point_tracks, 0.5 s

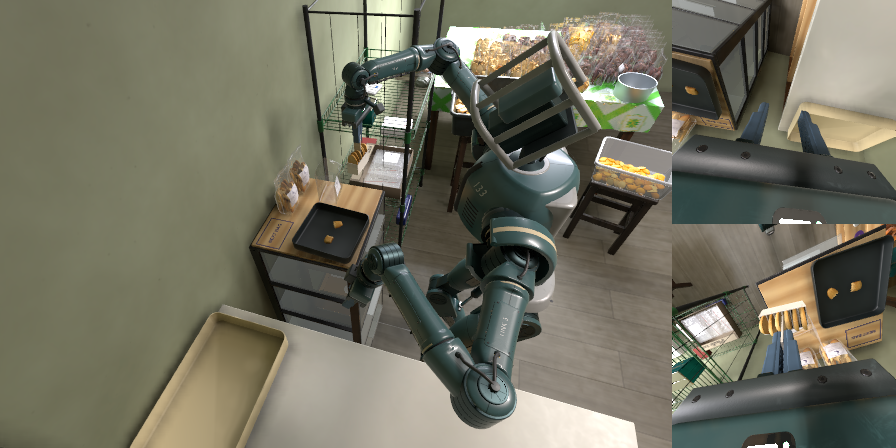R 69 -277 1209, 7 67 74, -46 68 -57, 3. L 37 180 948, -32 52 79, -34 72 -61, 42. Base. Camera 1874, -8 -67 -74
0: (355.3, 103.4, 1.120)
1: (358.0, 135.2, 1.215)
2: (355.1, 139.0, 1.202)
10: (368.2, 274.9, 0.853)
11: (345.8, 304.8, 0.929)
12: (353.6, 284.3, 0.967)
base: (0.000, 0.000, 0.000)

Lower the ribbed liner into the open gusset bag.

0: (333.3, 99.3, 1.128)
1: (337.3, 131.0, 1.224)
2: (334.8, 135.3, 1.209)
10: (368.1, 274.9, 0.853)
11: (345.8, 304.8, 0.929)
12: (353.6, 284.3, 0.967)
